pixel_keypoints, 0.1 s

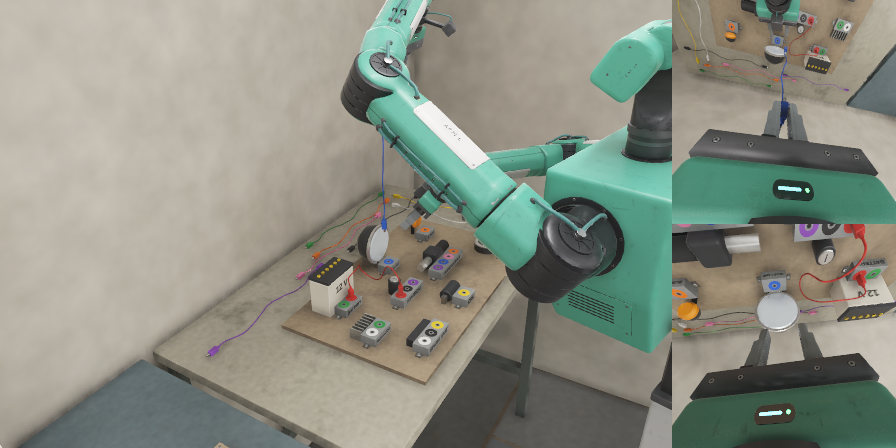R 194 -9 1528, -53 57 63, -46 43 -78, 42. L 138 -333 1331, -16 81 57, -52 42 -74, 11. Base. Camera 1740, -6 -89 -46

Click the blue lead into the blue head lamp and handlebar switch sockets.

R586454493565491493556506492 L570207500556285503560283497 B500500500
